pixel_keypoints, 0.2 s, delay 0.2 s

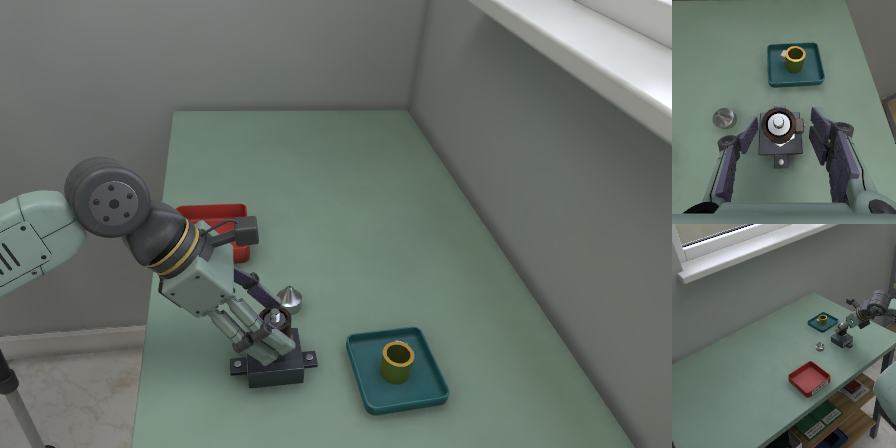R -80 120 646, 57 60 56, 15 60 -79, 66. Camera 573, 8 -80 -59

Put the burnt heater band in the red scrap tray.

R364566503432610502436688502
